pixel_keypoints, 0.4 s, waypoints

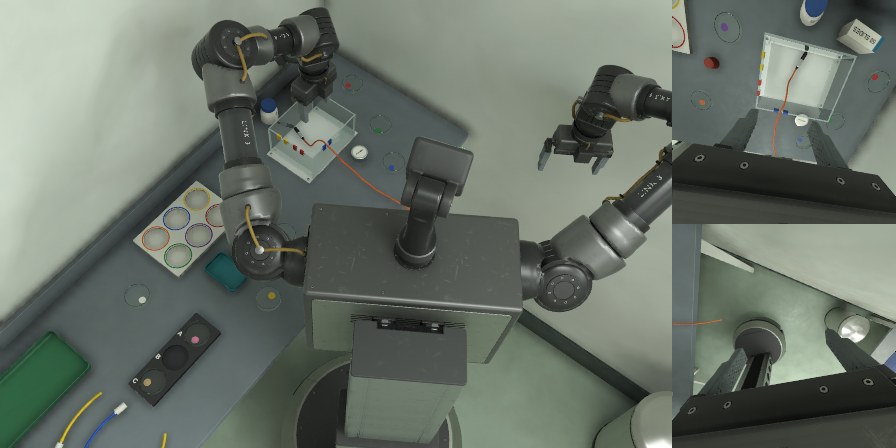R 521 -129 1574, -1 49 87, 100 8 -3, 110. L -51 -285 1713, -1 48 87, 63 -68 38, 70. Base. Camera 2394, 1 -49 -87

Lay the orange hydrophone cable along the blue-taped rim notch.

R747365500 L477274499490307499466341499 B500500500
